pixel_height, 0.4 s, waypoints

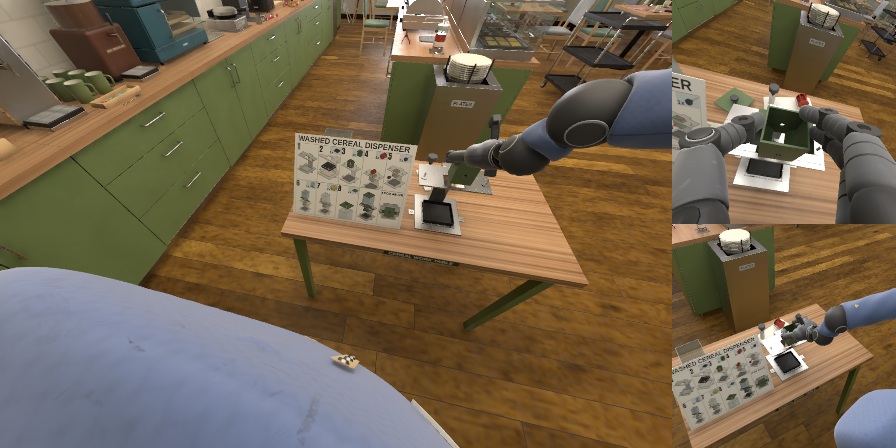R 391 393 569, 18 56 81, 98 -16 -11, 51, tips 0 -36 176, 15 29 176, -15 46 179. Base. Camera 686, 0 78 62, 100 0 0

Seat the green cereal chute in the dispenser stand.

R466155286506502492485t500510498i500500500m500482497 B500500501
